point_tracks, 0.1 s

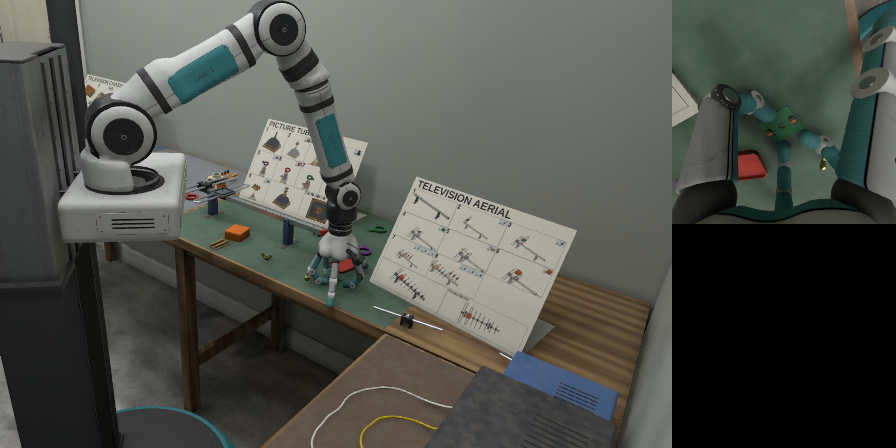R -1 156 1334, -7 91 40, -91 -23 36, 38, tips 0 -28 133, 113 -36 130, 15 22 133, -16 22 133, -113 -36 129. Base. Camera 676, 7 -91 -40
0: (338.1, 241.4, 1.286)
1: (344.9, 286.1, 1.323)
2: (324.6, 280.1, 1.344)
3: (0.000, -0.028, 0.133)
4: (0.113, -0.036, 0.130)
5: (0.015, 0.022, 0.133)
6: (-0.016, 0.022, 0.133)
7: (-0.113, -0.036, 0.129)
base: (0.000, 0.000, 0.000)

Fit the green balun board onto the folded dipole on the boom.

0: (338.1, 241.7, 1.286)
1: (342.3, 285.6, 1.326)
2: (327.2, 281.1, 1.342)
3: (0.000, -0.024, 0.130)
4: (0.106, -0.035, 0.135)
5: (0.015, 0.019, 0.131)
6: (-0.014, 0.019, 0.131)
7: (-0.106, -0.034, 0.135)
